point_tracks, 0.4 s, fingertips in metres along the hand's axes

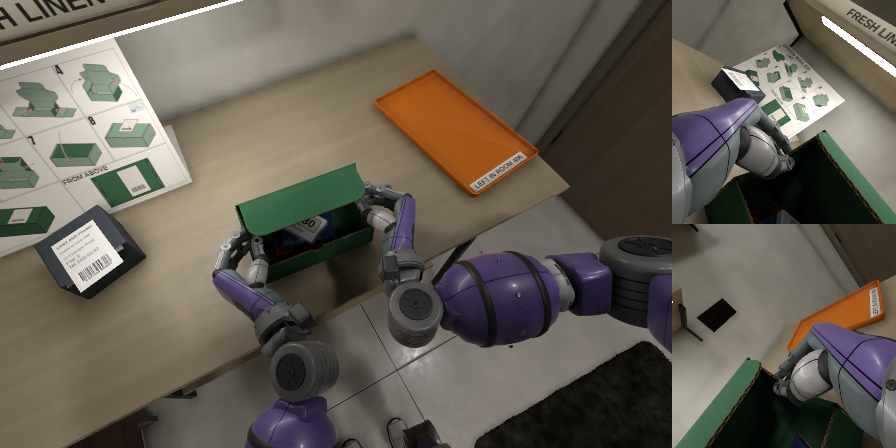R 40 -53 564, -68 -50 53, 71 -63 32, 0, tips 16 40 124, 21 55 127, 5 54 125, -12 49 120. L -138 20 538, 2 -78 62, 100 2 -2, 0, tips 16 -41 124, 21 -56 124, 4 -56 126, -12 -51 122. Base. Camera 1500, -1 -47 -88
0: (417.1, 227.7, 0.500)
1: (354.9, 194.8, 0.561)
2: (363.1, 187.7, 0.567)
3 thumb: (0.016, 0.040, 0.124)
4 index: (0.021, 0.055, 0.127)
5 middle: (0.005, 0.054, 0.125)
6 ring: (-0.012, 0.049, 0.120)
10: (232.6, 306.0, 0.464)
11: (254.9, 235.8, 0.538)
12: (242.4, 235.6, 0.538)
13 thumb: (0.016, -0.041, 0.124)
14 index: (0.021, -0.056, 0.124)
15 middle: (0.004, -0.056, 0.126)
16 ring: (-0.012, -0.051, 0.122)
base: (0.000, 0.000, 0.000)

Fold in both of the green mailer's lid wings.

0: (416.5, 243.8, 0.521)
1: (357.5, 207.3, 0.578)
2: (365.6, 200.4, 0.585)
3 thumb: (0.019, 0.066, 0.111)
4 index: (0.019, 0.029, 0.116)
5 middle: (0.005, 0.046, 0.121)
6 ring: (-0.012, 0.048, 0.120)
10: (235.3, 310.8, 0.477)
11: (256.3, 241.5, 0.551)
12: (244.2, 241.4, 0.551)
13 thumb: (0.017, -0.067, 0.112)
14 index: (0.020, -0.042, 0.119)
15 middle: (0.005, -0.042, 0.119)
16 ring: (-0.012, -0.046, 0.119)
